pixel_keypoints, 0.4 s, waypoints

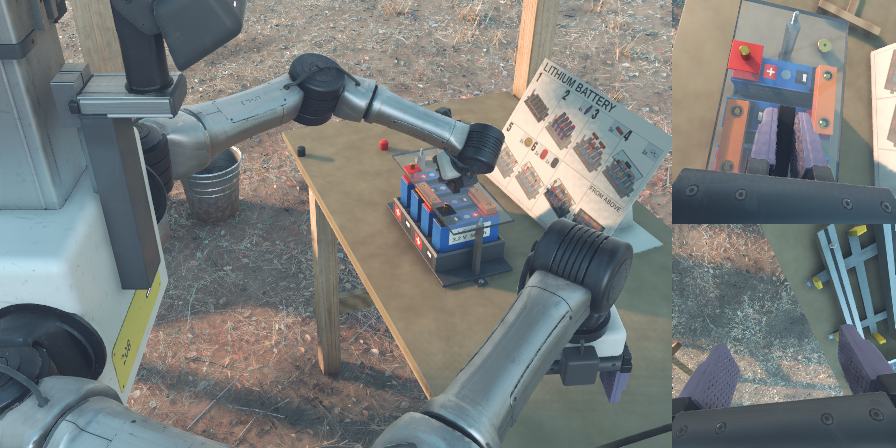R 242 173 819, 8 78 63, 100 -8 -3, 94. L 231 -106 1568, -20 19 96, 95 -21 24, 16. Base. Camera 1843, -3 -81 -58

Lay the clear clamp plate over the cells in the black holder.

R735621500 L632398500622418501601425499 B500500500
